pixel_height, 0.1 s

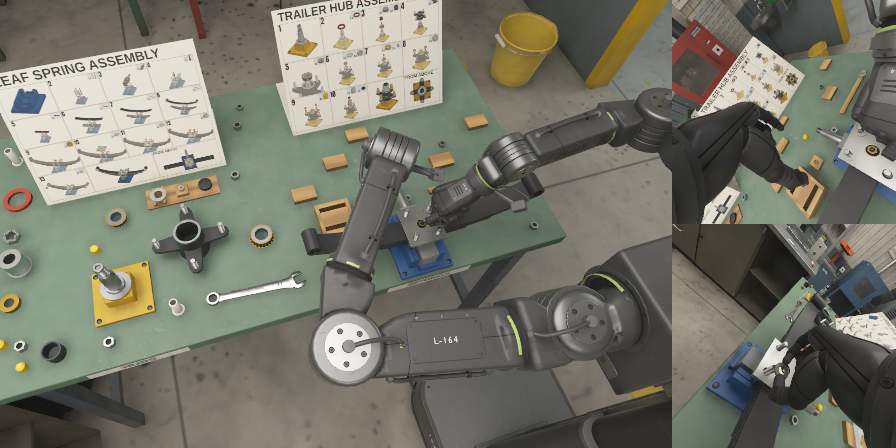R 247 865 485, -4 100 0, -95 -4 -30, 9, tips 14 23 91, 15 53 92, 5 38 53, -9 35 47, -18 35 43. L 129 755 533, 0 100 0, -14 0 -99, 45, tips 13 0 104, 13 -79 106, 6 -37 62, -8 -34 55, -18 -33 50. Base. Camera 988, 3 88 48, 100 -3 0

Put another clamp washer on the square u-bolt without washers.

R439225120500500500491t500503498i501494497m500500500r500500500l500500500 L390170233500500500499t500500500i500500500m500500499r500500499l500500500 B500500500
